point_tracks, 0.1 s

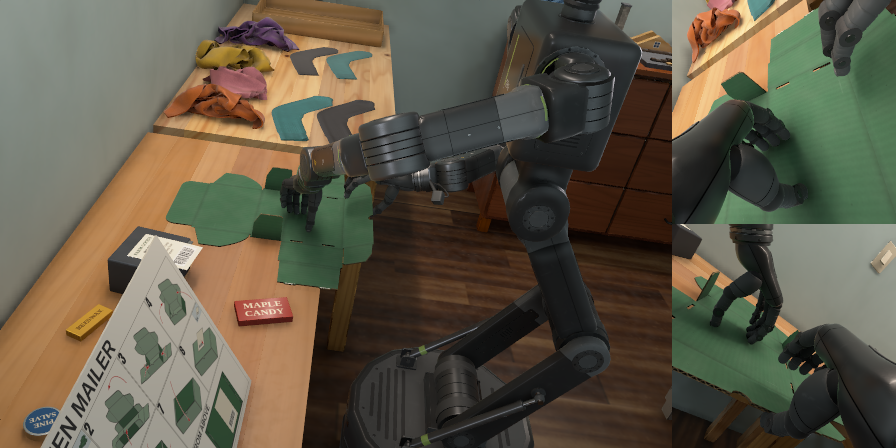R 56 -53 1491, -66 60 46, -74 -62 -27, 59, tips 14 7 124, 21 81 125, 4 82 125, -12 82 122, -27 84 109. L -71 -16 1443, -14 83 53, 27 55 -79, 55, tips 15 -11 125, 21 -81 126, 4 -81 125, -12 -82 122, -28 -84 110. Base. Camera 1580, 13 -84 -53
0: (394.6, 168.3, 1.436)
1: (371.0, 211.1, 1.501)
2: (346.5, 190.1, 1.480)
3: (0.014, 0.007, 0.124)
4: (0.021, 0.081, 0.125)
5: (0.004, 0.082, 0.125)
6: (-0.012, 0.082, 0.122)
7: (-0.027, 0.084, 0.109)
10: (309.9, 169.7, 1.379)
11: (307.9, 225.1, 1.413)
12: (300.1, 207.3, 1.472)
13: (0.015, -0.011, 0.125)
14: (0.021, -0.081, 0.126)
15: (0.004, -0.081, 0.125)
16: (-0.012, -0.082, 0.122)
17: (-0.028, -0.084, 0.110)
base: (0.000, 0.000, 0.000)

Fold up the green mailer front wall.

0: (391.3, 157.9, 1.423)
1: (365.3, 199.6, 1.486)
2: (345.2, 182.3, 1.469)
3: (0.015, 0.014, 0.125)
4: (0.020, 0.081, 0.125)
10: (310.4, 173.5, 1.382)
11: (308.3, 228.3, 1.417)
12: (300.9, 211.1, 1.474)
13: (0.014, -0.016, 0.125)
14: (0.021, -0.083, 0.126)
15: (0.004, -0.082, 0.126)
17: (-0.027, -0.084, 0.109)
